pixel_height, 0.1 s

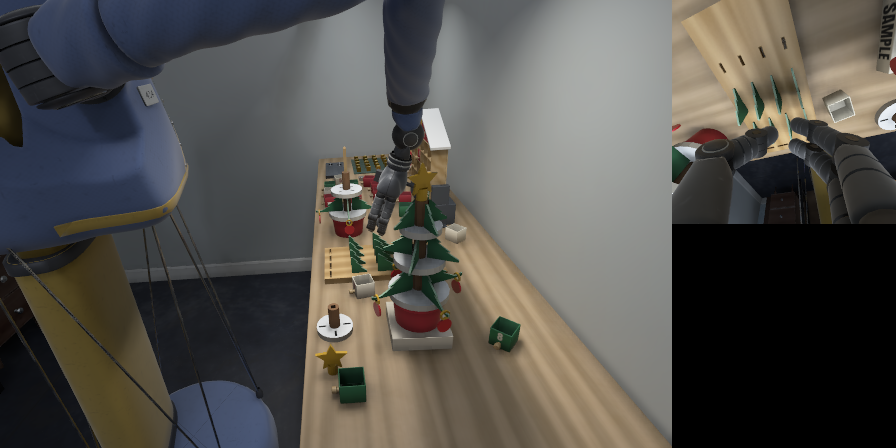R 92 460 946, -27 96 11, -36 1 -93, 14, tips 0 -19 177, 15 17 178, -15 17 178. Base. Camera 611, -3 43 90, 100 6 0

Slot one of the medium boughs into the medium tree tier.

R381231133499483498499t500501500i500500500m500500500 B500500500
